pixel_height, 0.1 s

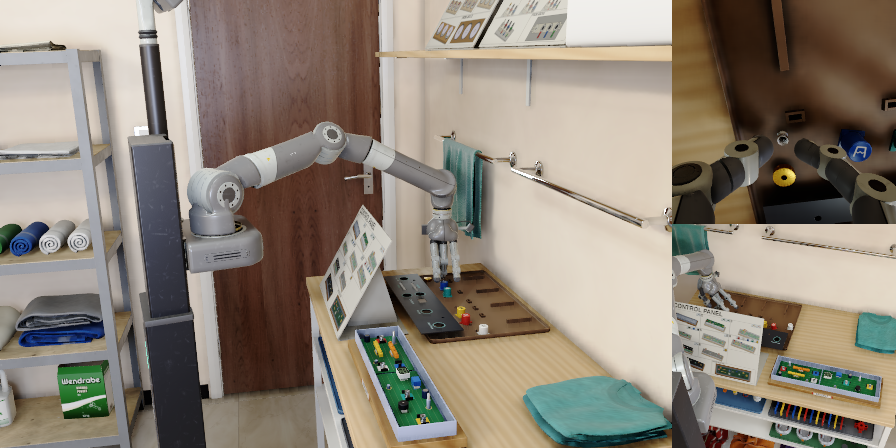R 317 695 2007, 0 100 -2, -3 -2 -100, 19, tips 0 -22 176, 30 124 157, 0 20 178, -30 125 157. Base. Camera 738, -1 26 97, 100 4 0

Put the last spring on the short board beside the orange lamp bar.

R441272032500500500501t500499500i500500500m500500500r500500500 B500500500
